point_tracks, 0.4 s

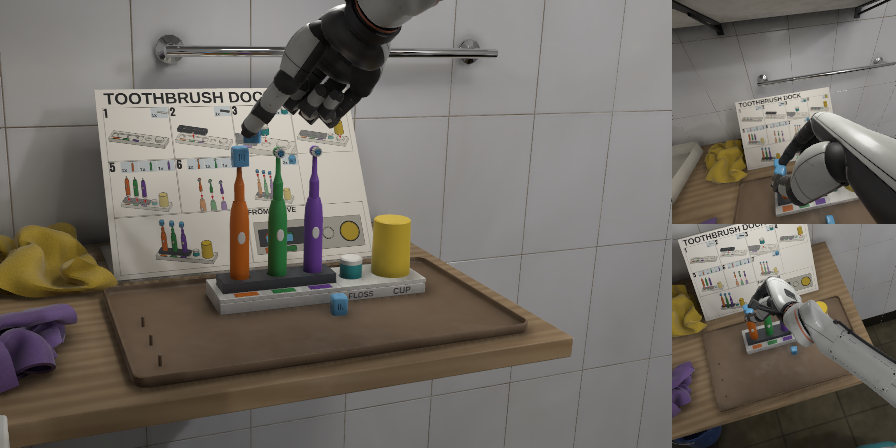R -97 -127 980, -67 71 22, 5 -25 97, 5, tips 22 49 177, 22 88 178, 10 62 99, -14 58 88, -31 57 80. Camera 1190, 3 -97 -26
0: (321.3, 45.9, 0.953)
1: (255.0, 121.0, 0.968)
2: (258.0, 118.4, 0.991)
3: (0.022, 0.049, 0.177)
4: (0.022, 0.088, 0.178)
5: (0.010, 0.062, 0.099)
6: (-0.014, 0.058, 0.088)
7: (-0.031, 0.057, 0.080)

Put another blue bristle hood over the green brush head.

0: (332.6, 43.3, 0.998)
1: (270.7, 116.5, 0.997)
2: (269.0, 114.4, 1.017)
3: (0.022, 0.051, 0.176)
4: (0.022, 0.085, 0.178)
5: (0.009, 0.062, 0.099)
7: (-0.030, 0.057, 0.080)
